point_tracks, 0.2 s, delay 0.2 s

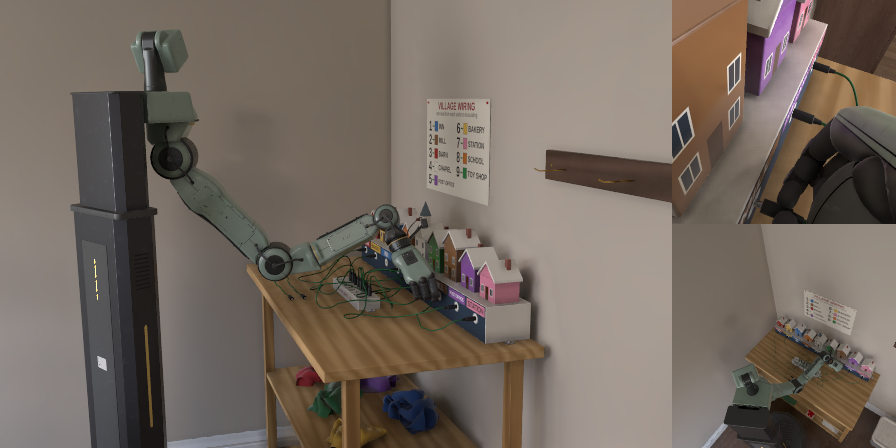R 269 213 2116, 33 86 40, 25 33 -91, 0, tips 21 43 129, 25 66 132, 8 54 76, -13 52 68. Base. Camera 613, -2 -99 -17
0: (418.1, 262.9, 2.068)
1: (428.8, 296.9, 2.125)
2: (431.4, 299.8, 2.107)
3: (0.021, 0.043, 0.129)
4: (0.025, 0.066, 0.132)
5: (0.008, 0.054, 0.076)
6: (-0.013, 0.052, 0.068)
base: (0.000, 0.000, 0.000)

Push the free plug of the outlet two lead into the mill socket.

0: (420.6, 261.5, 2.073)
1: (431.2, 295.4, 2.130)
2: (433.8, 298.4, 2.111)
3: (0.025, 0.063, 0.118)
4: (0.029, 0.045, 0.118)
5: (0.008, 0.054, 0.075)
